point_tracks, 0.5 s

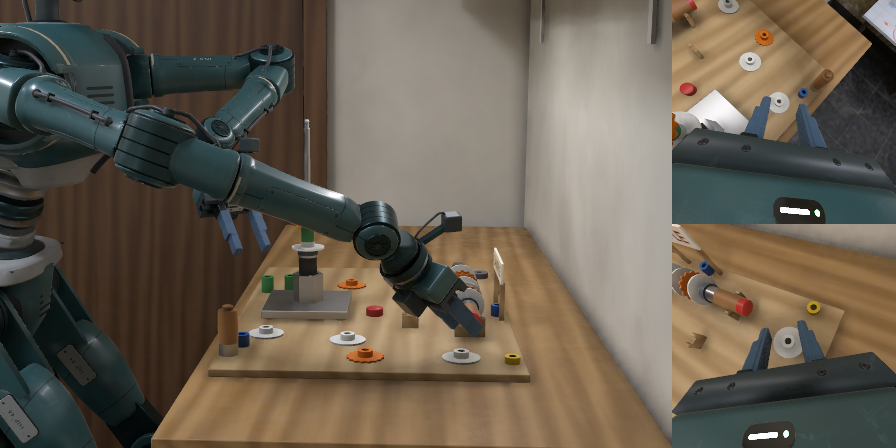R 178 139 1417, 61 63 49, 52 15 -84, 37. L -134 32 1567, 35 81 -47, -87 10 -48, 37. Base. Camera 453, 0 -98 -18
0: (412.7, 270.3, 1.358)
1: (448.6, 317.2, 1.441)
2: (474.3, 326.5, 1.393)
10: (226.1, 182.4, 1.623)
11: (232.4, 245.5, 1.553)
12: (265.6, 241.7, 1.580)
base: (0.000, 0.000, 0.000)

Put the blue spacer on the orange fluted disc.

0: (412.6, 270.6, 1.359)
1: (448.5, 317.5, 1.441)
2: (474.2, 326.8, 1.393)
10: (233.5, 233.0, 1.562)
11: (220.7, 301.2, 1.491)
12: (258.9, 299.2, 1.501)
